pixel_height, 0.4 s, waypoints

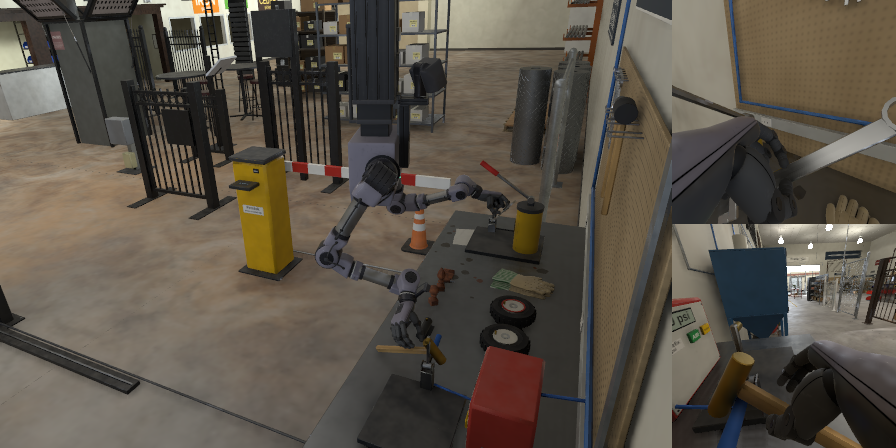R 221 1056 1307, 37 77 -52, -76 -8 -65, 38, tips 15 20 125, 23 73 125, 5 74 125, -13 74 122, -34 74 109. L 722 903 2001, 38 76 -52, -91 20 -37, 6, tips 15 -30 109, 22 -57 110, 5 -45 63, -12 -43 55, -28 -40 50. Base. Camera 1196, -2 42 91, 100 5 0

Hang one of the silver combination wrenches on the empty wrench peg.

R418348122501502500501t500500500i500500500m500500500r500499500l500500501 L502212293501500501494t503489494i500507497m500500500r500500500l500501501 B499500500
